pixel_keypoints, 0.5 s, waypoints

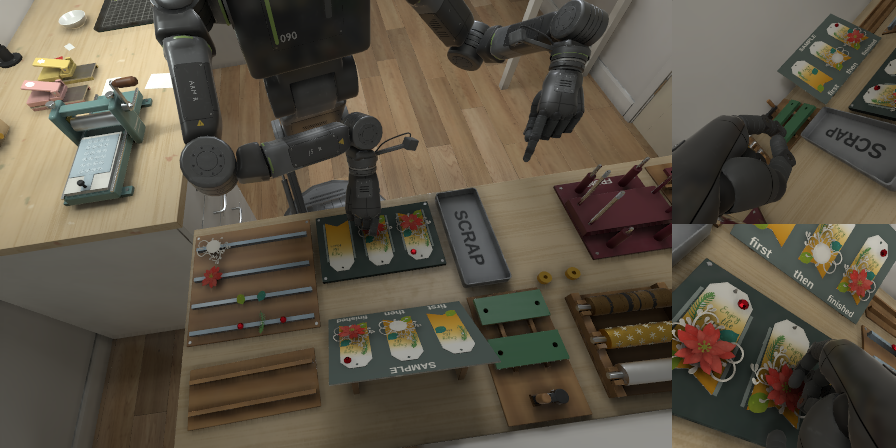R 85 -12 848, 10 44 89, -1 90 -44, 27, tips 16 17 107, 16 75 106, 6 44 74, -10 40 66, -21 39 59. L 410 -171 734, 0 71 70, 32 -67 67, 0, tips 33 -78 94, 29 -110 122, 6 -40 64, -10 -38 59, -22 -38 55. Base. Camera 747, -9 -50 -86

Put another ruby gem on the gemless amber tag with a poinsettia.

R512464443515491449516513453t500506499i501494500m500500497r500500497l500500497 L720293499694374500695381500t500500500i500500500m500500500r500500500l500500500 B500500500
